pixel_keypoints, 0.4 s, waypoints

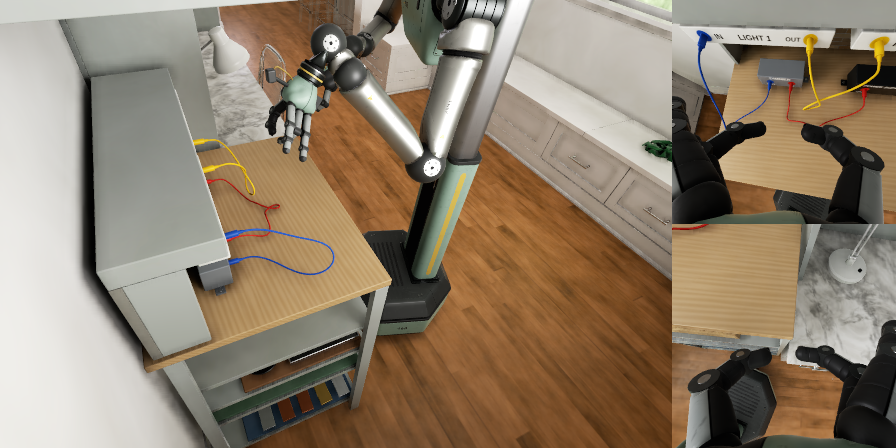R -97 -414 1328, -64 70 33, -53 -71 46, 24, tips 0 -22 129, 23 102 129, 0 20 130, -23 103 129. L -139 -194 870, -53 80 27, -48 -54 69, 37, tips 0 28 129, 23 -102 129, 0 -27 130, -23 -101 130. Base. Camera 783, 5 -70 -71

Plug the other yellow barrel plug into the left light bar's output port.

R493280500474326502468317498t500500500i500500500m500500500r500500500 L469301500439366497447378503t500500500i500500500m500499500r500498499
